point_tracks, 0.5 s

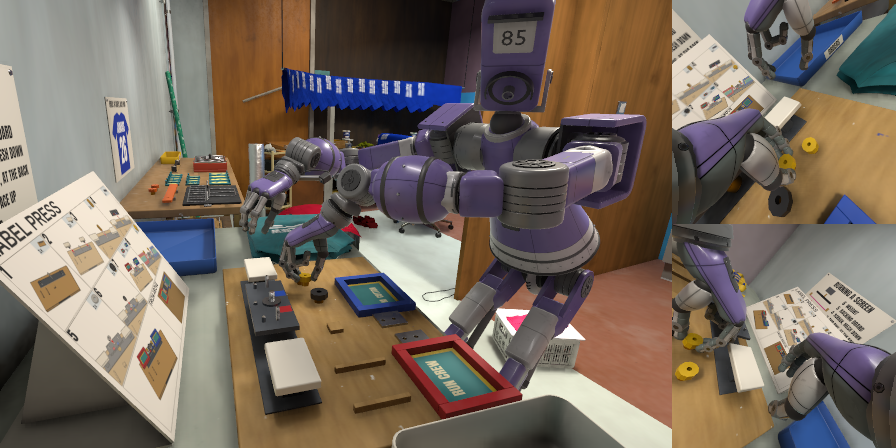R -177 8 865, -35 93 8, -39 -6 -92, 45, tips 15 17 124, 24 77 125, 6 77 125, -10 40 66. L -65 105 797, -3 96 28, 100 4 -3, 18, tips 15 -29 124, 24 -60 125, 6 -62 125, -10 -40 63. Base. Camera 390, 3 -96 -29
0: (274.4, 176.5, 0.855)
1: (264.8, 227.4, 0.895)
2: (248.0, 225.9, 0.835)
3: (0.015, 0.017, 0.124)
4: (0.024, 0.077, 0.125)
5: (0.006, 0.077, 0.125)
6: (-0.010, 0.040, 0.066)
10: (304.4, 218.1, 0.763)
11: (312.8, 274.0, 0.796)
12: (294.7, 273.2, 0.797)
13: (0.015, -0.029, 0.124)
14: (0.024, -0.060, 0.125)
15: (0.006, -0.062, 0.125)
16: (-0.010, -0.040, 0.063)
base: (0.000, 0.000, 0.000)

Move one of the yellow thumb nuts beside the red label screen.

0: (274.5, 176.4, 0.855)
1: (264.9, 227.4, 0.895)
2: (248.1, 225.8, 0.835)
10: (323.5, 220.2, 0.686)
11: (328.2, 282.0, 0.718)
12: (316.3, 281.3, 0.720)
13: (0.017, -0.044, 0.120)
14: (0.022, -0.050, 0.122)
15: (0.006, -0.055, 0.123)
16: (-0.010, -0.041, 0.057)
